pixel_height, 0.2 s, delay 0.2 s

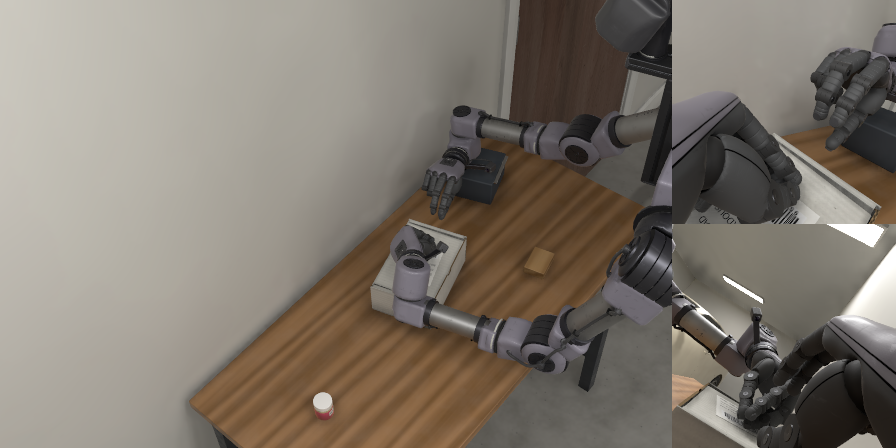R 123 1568 1391, -34 54 -77, -22 -84 -50, 38, tips 15 20 125, 23 73 125, 5 73 125, -11 40 66, -27 38 59. L 93 1597 1326, 52 69 50, 58 14 -80, 0, tips 14 -39 123, 21 -49 125, 5 -48 124, -12 -42 61, -27 -39 55. Base. Camera 1702, -6 75 66, 100 8 0

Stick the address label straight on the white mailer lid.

R439211133500500500501t500500500i500500499m500500500r500500500l500500500 L428240110499500500500t501497499i500498500m500499501r500500500l500500499 B500500500
